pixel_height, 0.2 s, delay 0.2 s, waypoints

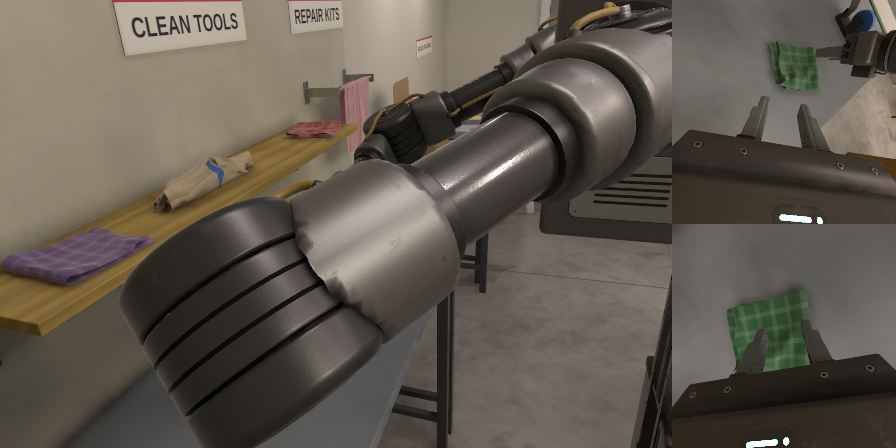R -97 554 806, -39 87 29, 69 7 72, 44. L -140 490 579, -6 66 75, 88 -32 35, 38. Base. Camera 637, -3 38 92, 100 8 0

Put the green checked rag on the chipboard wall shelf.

R312331080504502499500 L265389152500501499503 B500500500
